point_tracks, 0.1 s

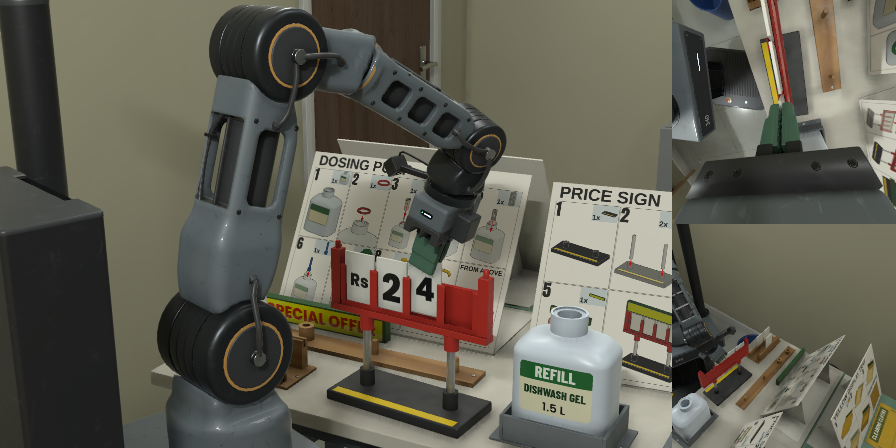R 123 49 1355, -26 85 46, 59 -24 77, 2. Camera 663, -2 -96 -29
0: (452.3, 183.0, 1.300)
1: (420.6, 261.4, 1.347)
2: (429.0, 257.0, 1.364)

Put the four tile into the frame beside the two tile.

0: (452.1, 187.2, 1.301)
1: (420.9, 265.2, 1.349)
2: (428.5, 261.1, 1.365)
